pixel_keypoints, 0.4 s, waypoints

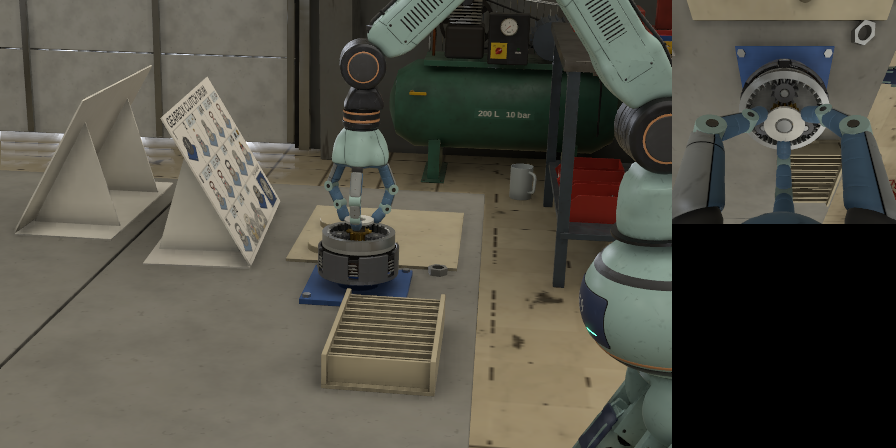R 38 -12 1834, -2 96 30, 79 20 -59, 44, tips 0 -29 146, 26 15 146, -26 15 146. Base. Camera 644, 1 -96 -29

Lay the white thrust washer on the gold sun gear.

R524391502511493500533502504t500504499i495497498m506497498 B500500500
